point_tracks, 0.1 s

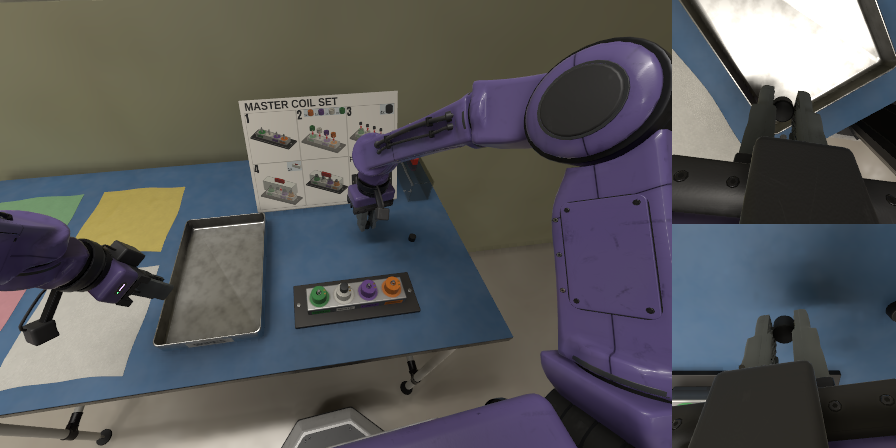R 77 -2 693, -1 64 77, 95 -24 21, 18. L -317 113 490, 17 41 90, 84 41 -35, 18. Base. Head -12 50. Camera 602, 0 -64 -77
0: (370.6, 187.2, 0.600)
1: (358.5, 224.1, 0.689)
2: (372.6, 220.4, 0.697)
10: (92.4, 268.6, 0.383)
11: (163.7, 291.5, 0.484)
12: (150.7, 281.0, 0.497)
base: (0.000, 0.000, 0.000)
head: (-0.211, 0.873)

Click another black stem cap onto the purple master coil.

0: (373.0, 187.0, 0.556)
1: (363.4, 225.8, 0.646)
2: (371.2, 223.7, 0.650)
10: (92.3, 268.7, 0.382)
11: (160.6, 289.0, 0.487)
12: (153.7, 283.4, 0.493)
